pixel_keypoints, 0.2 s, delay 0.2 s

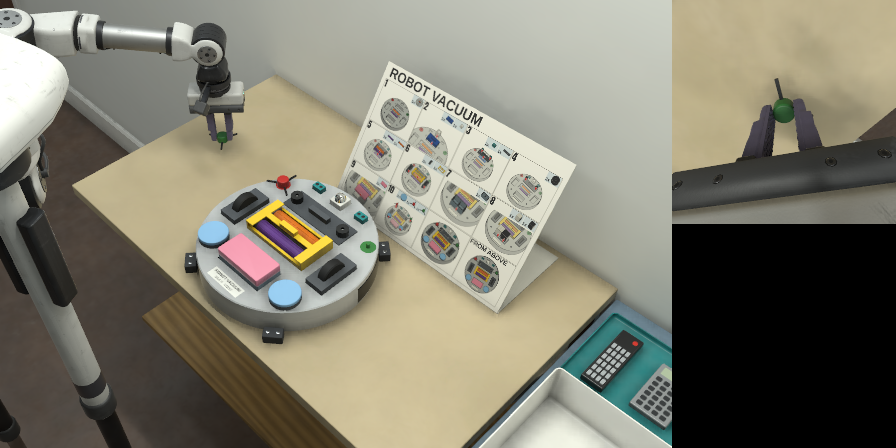R -245 -194 1654, 1 69 72, -100 2 -1, 23. Base. Camera 1906, 0 -70 -72

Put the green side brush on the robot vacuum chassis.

R405302452418373455402374454 B500500500
